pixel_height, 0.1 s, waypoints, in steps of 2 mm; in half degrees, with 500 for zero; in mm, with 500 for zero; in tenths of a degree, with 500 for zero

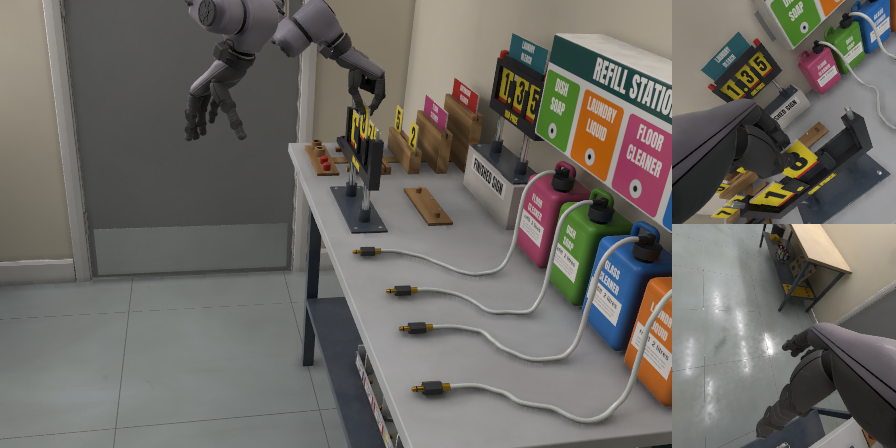R -194 428 1201, 16 97 -18, -84 23 49, 96, tips 15 -12 123, 26 105 124, 5 106 125, -16 106 122, -40 102 103. L 96 443 1464, 8 100 3, -99 8 -9, 0, tips 15 -40 124, 21 -54 125, 5 -52 125, -12 -42 56, -28 -40 51. Base. Camera 1453, 3 45 89, 100 -6 0

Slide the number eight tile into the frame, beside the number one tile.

R215132512500498499500 L365119491t501485495i499510496m500507497r500499500l500500500 B500500500
